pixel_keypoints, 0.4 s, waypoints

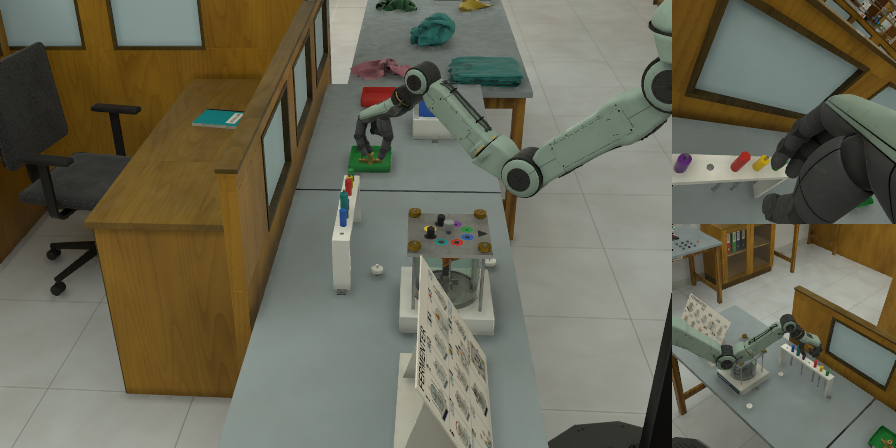R 101 -193 2118, -1 85 52, -76 -34 55, 29, tips 20 32 148, 31 80 150, 8 81 149, -13 48 80. Base. Camera 1151, -3 -87 -49

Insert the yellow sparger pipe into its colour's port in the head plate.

R516330528519393529508387526t500500500i500500500r500500500 B500500500
